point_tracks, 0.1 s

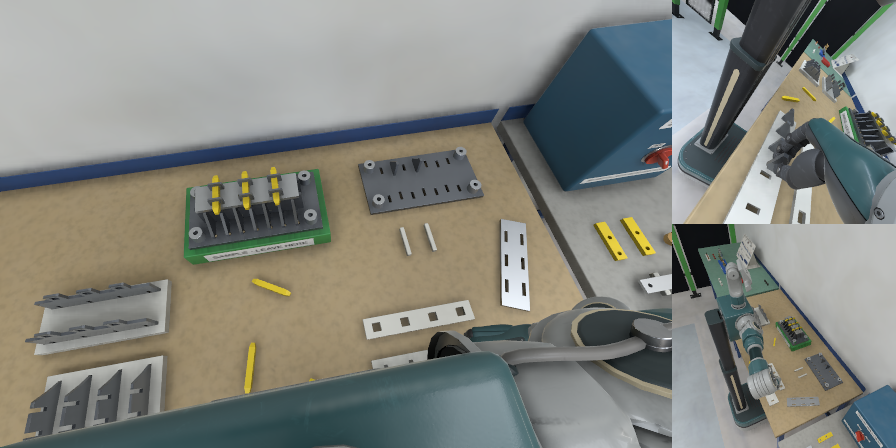R 242 253 556, -7 44 90, -98 13 -13, 1, tips 15 38 125, 24 53 126, 6 55 126, -10 42 56, -22 42 51. Base. Head -10 64. Camera 676, 0 -44 -90
0: (508.2, 361.5, 0.449)
1: (475.7, 363.2, 0.557)
2: (464.9, 365.4, 0.555)
3: (0.015, 0.038, 0.125)
4: (0.024, 0.053, 0.126)
5: (0.006, 0.055, 0.126)
6: (-0.010, 0.042, 0.056)
7: (-0.022, 0.042, 0.051)
base: (0.000, 0.000, 0.000)
head: (-0.174, 1.116)

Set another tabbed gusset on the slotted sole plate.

0: (509.1, 360.1, 0.447)
1: (476.1, 362.0, 0.556)
2: (465.8, 364.2, 0.553)
3: (0.017, 0.055, 0.118)
4: (0.021, 0.045, 0.123)
5: (0.006, 0.047, 0.122)
6: (-0.011, 0.042, 0.056)
head: (-0.174, 1.114)
